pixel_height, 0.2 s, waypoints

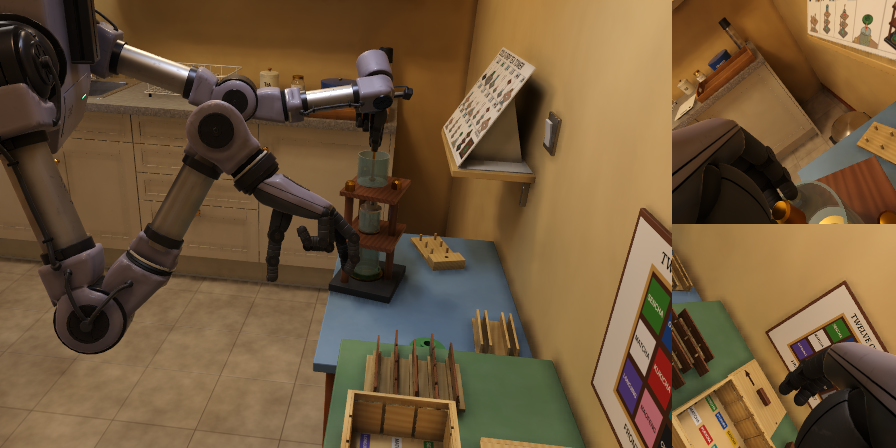R -17 377 701, 13 95 -28, 98 -8 17, 90, tips 15 -5 124, 25 99 125, 5 99 125, -11 40 66, -27 38 59. L 120 394 1411, 0 100 0, -10 0 -100, 23, tips 15 -28 124, 22 -66 126, 5 -66 126, -11 -40 66, -27 -38 59. Base. Camera 792, 2 40 91, 100 -5 0

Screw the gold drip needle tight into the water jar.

R309267415t500501500i500500500m500500500r500500500l500500500 L375142399500498500490t500495500i499506500m500506500r500500500l500500500 B500500500
